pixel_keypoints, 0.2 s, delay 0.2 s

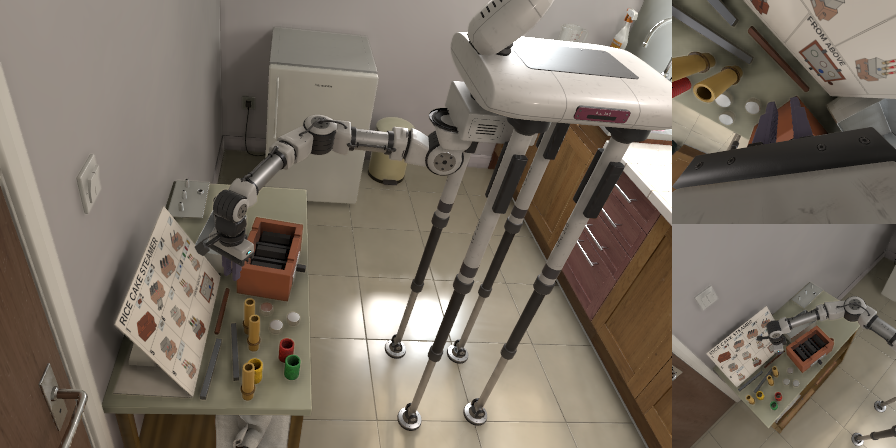R -275 130 1368, -11 77 62, -83 -41 36, 19. Base. Camera 1113, 12 -77 -62

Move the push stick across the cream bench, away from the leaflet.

R386558515393608520379605509
